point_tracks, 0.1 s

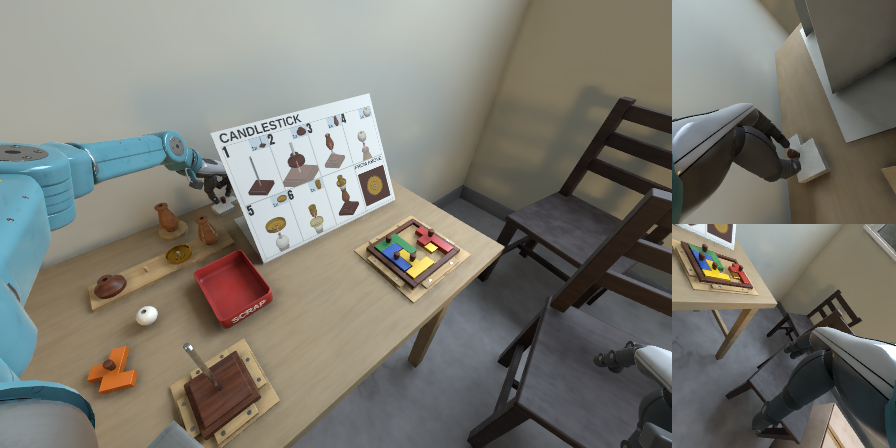R 340 221 343, 0 74 67, 45 -60 66, 96, tips 15 -12 123, 21 106 124, 4 106 125. L -320 -79 796, -13 68 72, -52 57 -63, 13, tips 15 -27 125, 15 -66 126, 6 -43 74. Base. Head 30 42. Camera 516, 0 -74 -67
0: (701.8, 366.0, 0.263)
1: (626.7, 461.1, 0.305)
2: (607.0, 361.5, 0.382)
3: (0.015, -0.012, 0.123)
4: (0.021, 0.106, 0.124)
5: (0.004, 0.106, 0.125)
10: (213.4, 158.9, 0.709)
11: (216.5, 198.0, 0.786)
12: (225.6, 192.0, 0.807)
13: (0.015, -0.027, 0.125)
14: (0.015, -0.066, 0.126)
15: (0.006, -0.043, 0.074)
base: (0.000, 0.000, 0.000)
head: (0.520, 0.739)

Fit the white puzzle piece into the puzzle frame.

10: (214.2, 160.9, 0.714)
11: (218.2, 198.8, 0.793)
12: (225.3, 194.1, 0.809)
13: (0.015, -0.032, 0.125)
14: (0.016, -0.058, 0.126)
